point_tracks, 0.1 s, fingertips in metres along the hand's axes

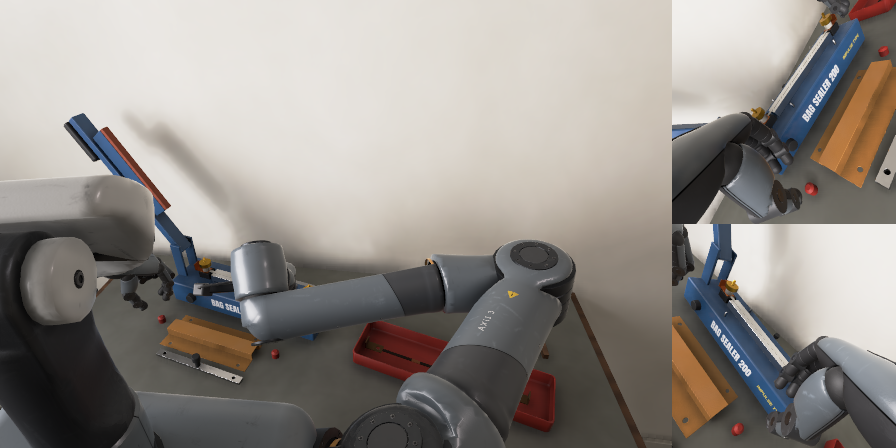R -114 157 767, 2 81 59, 2 -59 81, 27, tips 17 25 124, 25 69 125, 6 69 125, -13 40 67. L -378 153 863, 0 78 62, -73 43 -53, 28, tips 17 -24 123, 25 -69 125, 6 -69 124, -13 -40 67. Camera 673, -2 -84 -55
0: (264.7, 259.2, 0.696)
1: (270.8, 318.5, 0.748)
2: (274.5, 299.0, 0.786)
3 thumb: (0.017, 0.025, 0.124)
4 index: (0.025, 0.069, 0.125)
5 middle: (0.006, 0.069, 0.125)
6 ring: (-0.013, 0.040, 0.067)
10: (135.0, 254.5, 0.789)
11: (141.1, 303.2, 0.851)
12: (163.4, 291.1, 0.876)
13 thumb: (0.017, -0.024, 0.123)
14 index: (0.025, -0.069, 0.125)
15 middle: (0.006, -0.069, 0.124)
16 ring: (-0.013, -0.040, 0.067)

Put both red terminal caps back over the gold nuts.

0: (260.6, 272.5, 0.697)
1: (267.8, 330.8, 0.749)
2: (269.7, 310.8, 0.787)
3 thumb: (0.016, 0.024, 0.124)
10: (139.8, 266.1, 0.804)
11: (145.2, 313.1, 0.866)
12: (167.2, 301.0, 0.892)
14 index: (0.026, -0.069, 0.125)
16 ring: (-0.013, -0.040, 0.066)
